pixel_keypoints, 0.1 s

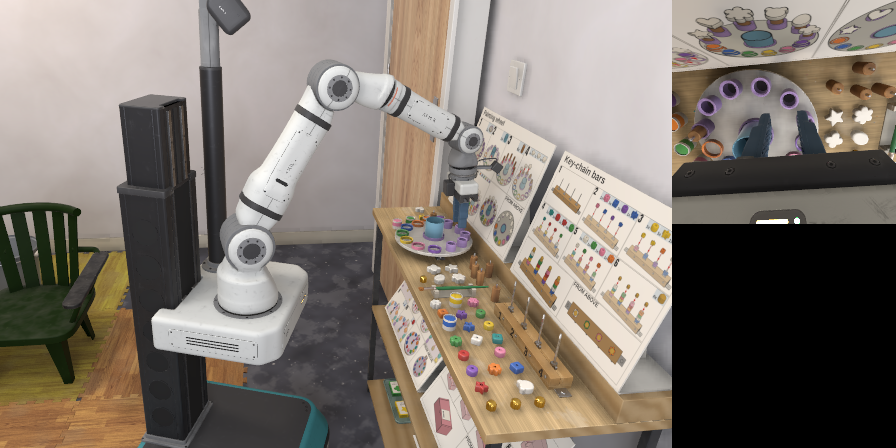R 326 -10 1402, 4 91 41, 13 41 -90, 30. Base. Camera 655, 2 -91 -41

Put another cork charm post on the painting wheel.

R633442469629502470635514469 B500500500
